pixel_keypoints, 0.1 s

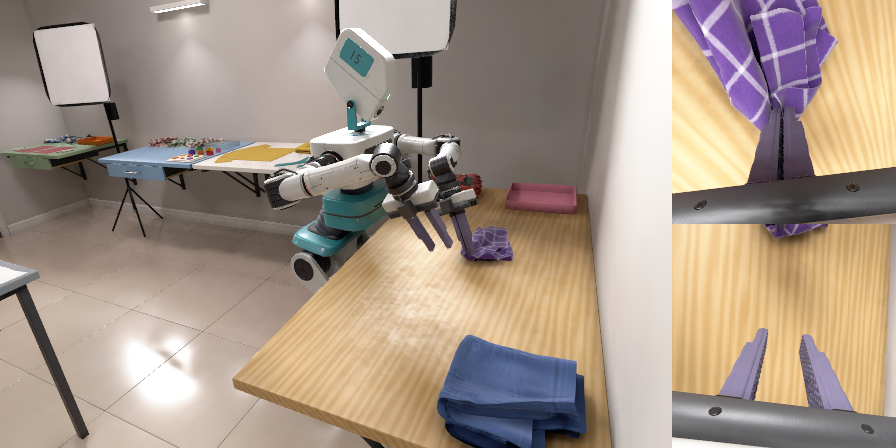R 254 48 1018, 56 73 39, 72 -20 -66, 37. L 388 75 1203, 30 95 -7, 54 -22 -81, 2. Base. Camera 1369, -8 -92 -38

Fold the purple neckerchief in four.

R578473500 L618478500638535491624539508 B500500500
